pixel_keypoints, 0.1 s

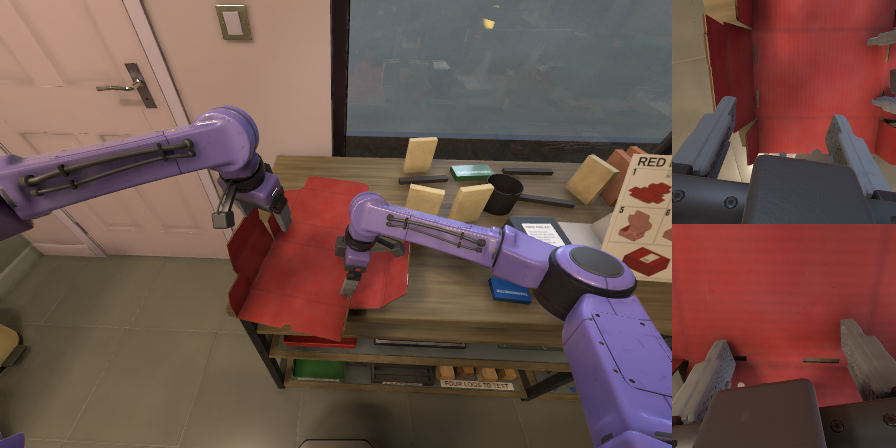R 28 119 706, -18 67 72, 2 -73 68, 94. L -141 -17 573, 5 48 87, 92 33 -23, 80. Base. Head 0 47. Camera 1394, 0 -68 -73

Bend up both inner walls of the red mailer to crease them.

R529521521520596518514540515 L401437493444488518395485484 B500500500
